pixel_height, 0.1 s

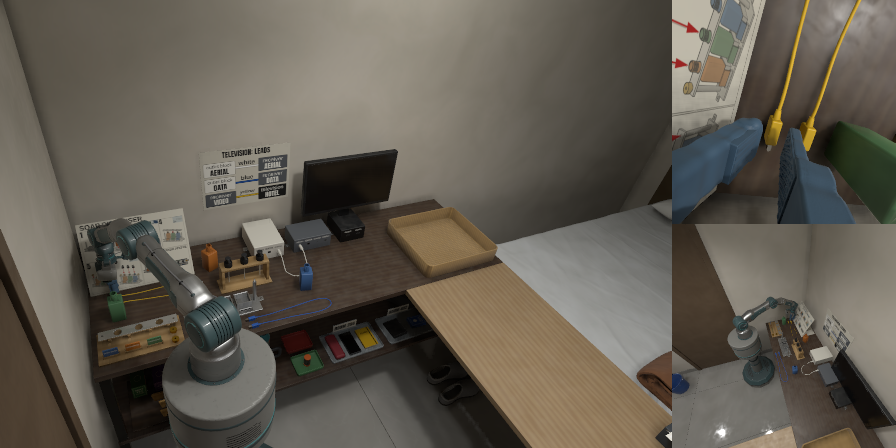R -768 1401 1343, 10 98 -19, 44 -22 -87, 21. Base. Camera 1454, 6 59 81, 99 -10 0

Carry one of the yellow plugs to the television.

R114293034500500500500 B500500500
